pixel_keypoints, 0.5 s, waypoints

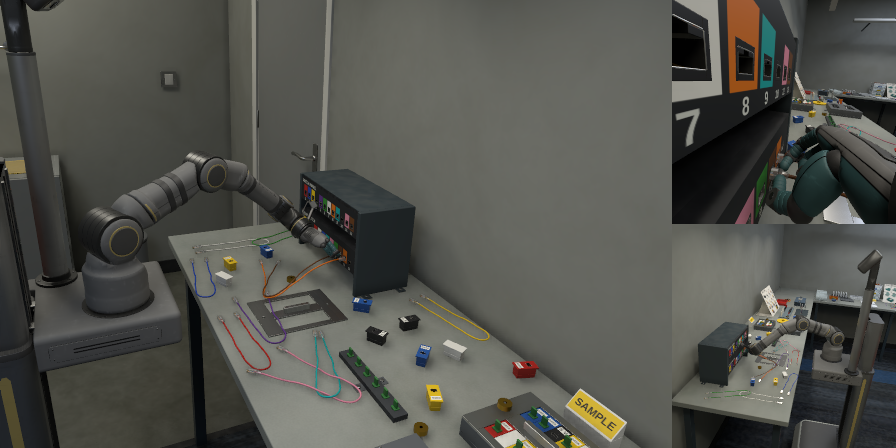R 5 92 1493, 65 67 36, 32 18 -93, 2, tips 14 29 90, 16 48 92, 5 38 53. Base. Camera 706, 5 -93 -36

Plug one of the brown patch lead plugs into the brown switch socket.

R474502499499547496501548501t504516491i502485490m500500500 B500500500
